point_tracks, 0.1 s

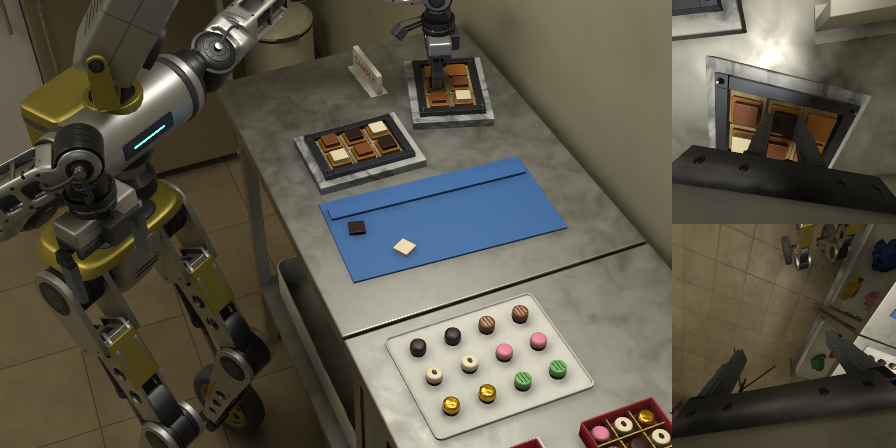R -316 62 1426, 4 72 69, 59 -58 57, 110. L 215 -313 2169, 5 73 69, -4 -68 73, 30. Base. Camera 1329, -4 -72 -69
0: (92.8, 204.1, 1.343)
1: (76.6, 295.3, 1.389)
2: (142.8, 239.8, 1.462)
10: (436.5, 28.8, 2.087)
11: (434.0, 70.1, 2.187)
12: (436.5, 83.8, 2.151)
base: (0.000, 0.000, 0.000)

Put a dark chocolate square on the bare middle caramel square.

10: (436.5, 29.5, 2.088)
11: (434.1, 71.2, 2.187)
12: (436.4, 84.0, 2.153)
